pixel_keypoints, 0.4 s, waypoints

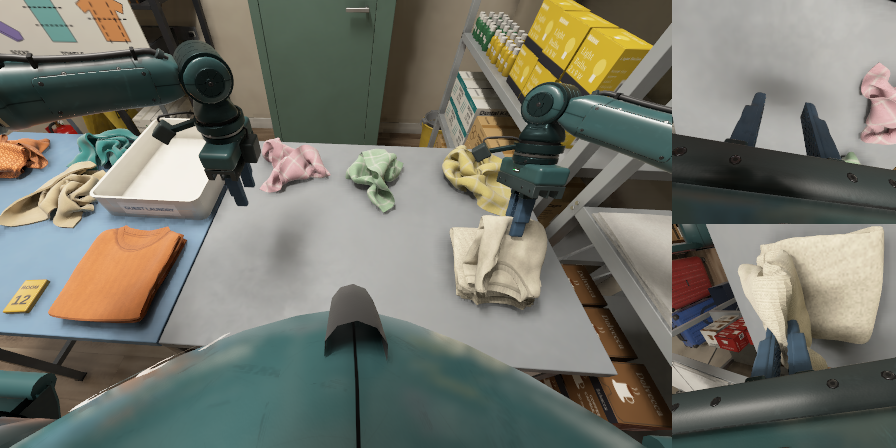R 329 7 505, -2 92 39, 4 -38 92, 9. L -171 -63 514, 0 63 78, 6 -78 63, 40. Base. Head 3 51. Camera 1350, 0 -63 -78

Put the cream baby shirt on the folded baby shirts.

R678416592666509584660502571 L389363500 B500500500
